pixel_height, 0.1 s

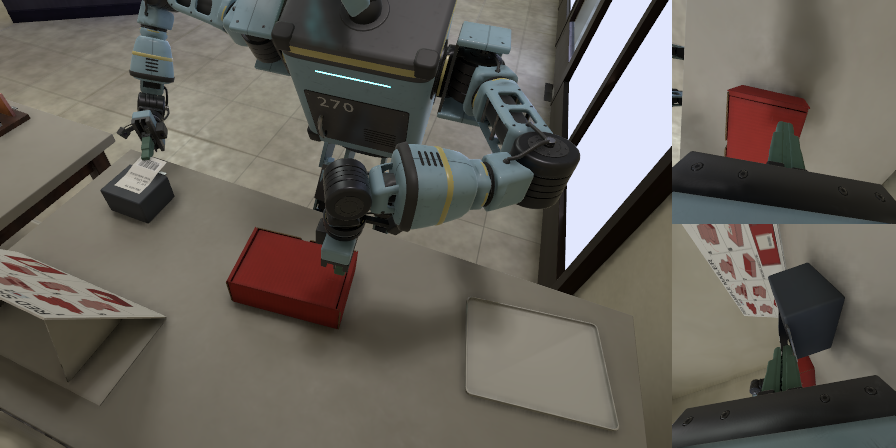R -469 689 811, 20 11 -97, 6 99 12, 0. L 35 617 426, 1 100 1, -26 1 -96, 0. Base. Camera 778, 3 76 65, 100 -4 0

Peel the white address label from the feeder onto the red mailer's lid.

R146144130501500500499 L340266162500500500501 B500500500
